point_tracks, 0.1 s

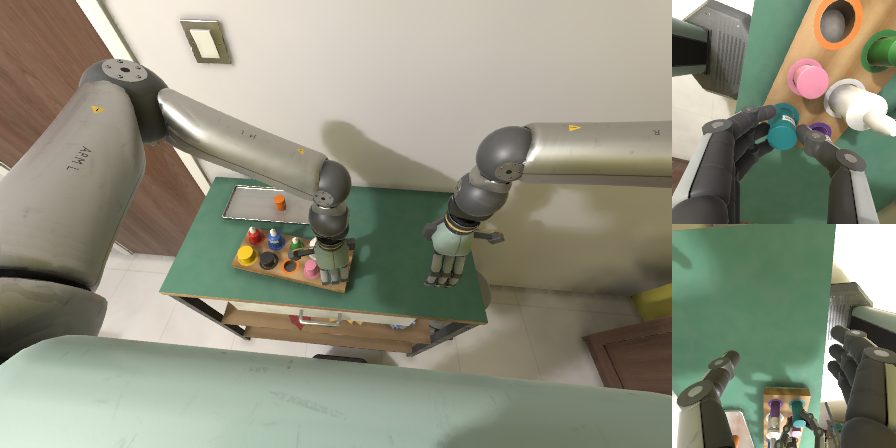R 236 82 605, 0 57 82, -9 82 -57, 105, tips 0 -62 145, 23 60 147, 0 60 147, -23 60 147. L -9 117 661, 2 56 83, -16 -81 56, 28, tips 0 22 145, 23 -18 145, 0 -23 147, -23 -18 145. Base. Head 5 56. Camera 1490, 0 -56 -83
0: (452.6, 229.7, 0.507)
1: (430.2, 235.1, 0.641)
2: (437.2, 281.9, 0.570)
3: (0.000, -0.062, 0.145)
4: (0.023, 0.060, 0.147)
5: (0.000, 0.060, 0.147)
6: (-0.023, 0.060, 0.147)
10: (330.2, 245.2, 0.562)
11: (330.3, 259.6, 0.674)
12: (333.0, 276.3, 0.647)
13: (0.000, 0.022, 0.145)
14: (0.023, -0.018, 0.145)
15: (0.000, -0.023, 0.147)
16: (-0.023, -0.018, 0.145)
base: (0.000, 0.000, 0.000)
head: (0.088, 0.977)

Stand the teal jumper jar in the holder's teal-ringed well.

0: (452.5, 229.7, 0.507)
1: (430.1, 235.0, 0.641)
2: (437.1, 282.0, 0.570)
10: (330.1, 246.9, 0.568)
11: (330.7, 263.4, 0.676)
12: (332.5, 274.7, 0.658)
13: (0.000, 0.016, 0.143)
15: (0.000, -0.013, 0.144)
16: (-0.023, -0.017, 0.145)
